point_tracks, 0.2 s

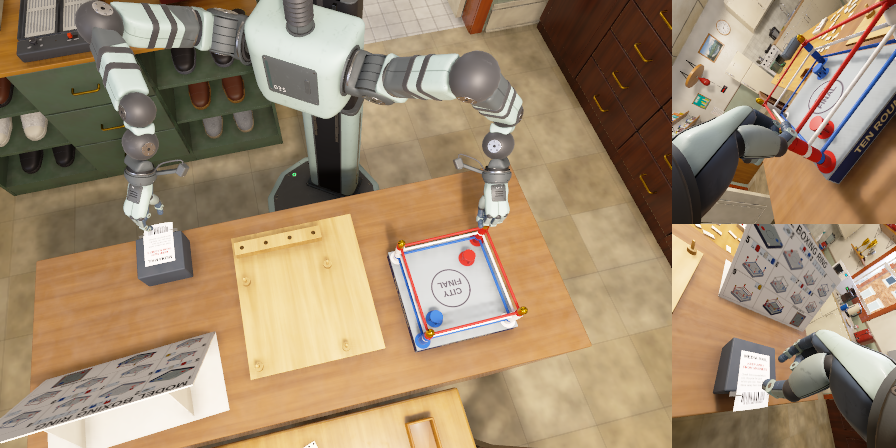R -430 -11 1042, 2 41 91, -38 85 -37, 19, tips 13 17 105, 13 61 105, 5 36 62, -8 34 55. L 372 -1 1100, 3 59 80, -4 -80 60, 0, tips 29 -55 86, 17 -36 53, 5 -35 54, -9 -31 50. Base. Camera 1137, -1 -40 -92
0: (130.9, 194.8, 0.932)
1: (157.9, 211.4, 1.049)
2: (149.2, 225.3, 1.035)
3: (0.013, 0.017, 0.105)
4: (0.013, 0.061, 0.105)
5: (0.005, 0.036, 0.062)
6: (-0.008, 0.034, 0.055)
10: (496.3, 191.3, 1.004)
11: (482.9, 219.4, 1.106)
12: (484.8, 225.8, 1.094)
13: (0.029, -0.055, 0.086)
14: (0.017, -0.036, 0.053)
15: (0.005, -0.035, 0.054)
16: (-0.009, -0.031, 0.050)
base: (0.000, 0.000, 0.000)

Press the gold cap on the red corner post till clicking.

0: (131.6, 195.6, 0.931)
1: (158.4, 212.1, 1.048)
2: (149.7, 225.9, 1.034)
5: (0.005, 0.037, 0.062)
10: (494.7, 194.9, 1.019)
11: (481.0, 220.9, 1.123)
12: (482.9, 227.4, 1.112)
13: (0.028, -0.055, 0.086)
14: (0.018, -0.035, 0.053)
15: (0.005, -0.034, 0.055)
